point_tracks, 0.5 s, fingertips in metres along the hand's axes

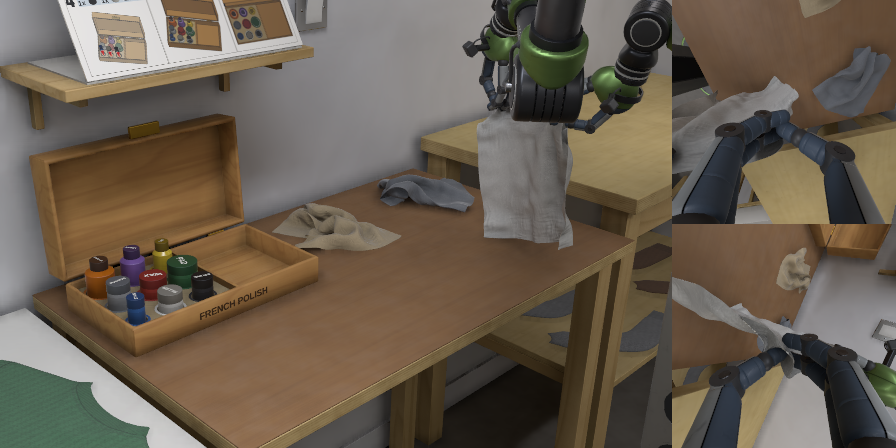R 411 -192 1591, -70 40 59, -65 -71 -28, 0, tips 0 -5 141, 12 7 144, -12 6 144. L 313 -236 1695, -1 92 39, -41 -36 84, 0, tips 0 0 140, 12 -2 143, -12 -9 145. Base. Camera 1527, 1 -92 -39
0: (616.6, 86.4, 1.520)
1: (561.6, 122.8, 1.594)
2: (555.4, 114.7, 1.588)
3 thumb: (0.000, -0.005, 0.141)
4 index: (0.012, 0.007, 0.144)
5 middle: (-0.012, 0.006, 0.144)
10: (499.7, 41.0, 1.649)
11: (491.7, 101.2, 1.704)
12: (497.4, 103.7, 1.687)
13 thumb: (0.000, 0.000, 0.140)
14 index: (0.012, -0.002, 0.143)
15 middle: (-0.012, -0.009, 0.145)
base: (0.000, 0.000, 0.000)

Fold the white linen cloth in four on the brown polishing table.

0: (619.0, 83.6, 1.518)
1: (563.7, 119.6, 1.592)
2: (557.5, 111.4, 1.587)
3 thumb: (0.000, 0.015, 0.130)
4 index: (0.012, -0.011, 0.135)
5 middle: (-0.012, -0.011, 0.135)
10: (500.8, 37.2, 1.650)
11: (492.7, 97.5, 1.705)
12: (498.5, 99.9, 1.688)
13 thumb: (0.000, -0.017, 0.129)
14 index: (0.012, 0.012, 0.136)
15 middle: (-0.012, 0.010, 0.136)
